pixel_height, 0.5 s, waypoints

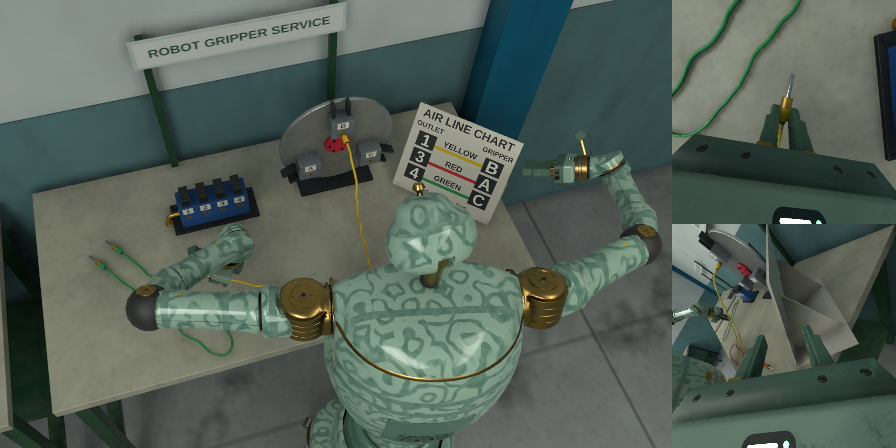R 559 1469 1089, -90 36 23, 40 50 76, 50. L -265 1589 814, -33 94 6, 17 -1 99, 14. Base. Camera 1647, 2 85 52, 100 -3 0

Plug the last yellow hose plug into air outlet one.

R527167179 L206253091501561500486 B500500500
